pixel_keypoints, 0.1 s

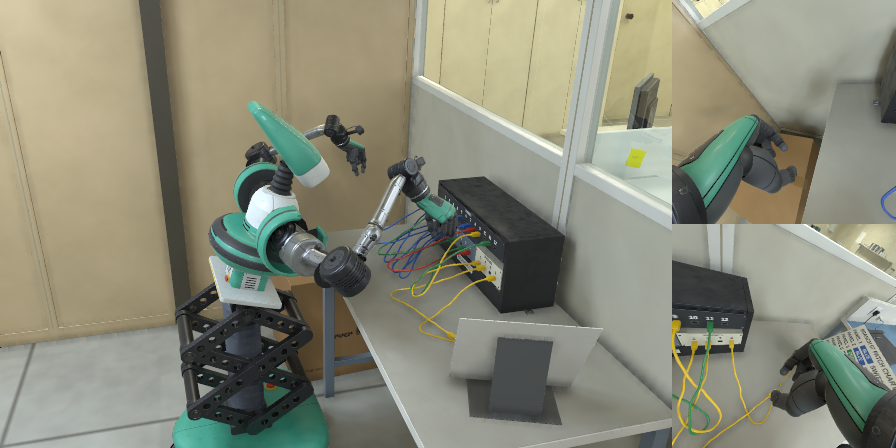R 289 29 1716, 8 82 57, 92 16 -36, 15, tips 15 26 125, 15 68 126, 6 44 74, -10 40 66, -21 39 60. L 89 -197 2338, 18 94 29, -54 34 -77, 14, tips 15 -27 124, 15 -68 126, 6 -43 74, -10 -40 66, -21 -39 59. Base. Camera 1776, 0 -91 -41

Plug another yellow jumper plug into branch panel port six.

R604458500599513499608515500t500500500i500500500m500500500r500500500l500500500 L516373500519422498525417502t500500500i500500500m500500500r500500500l500500500 B503457446
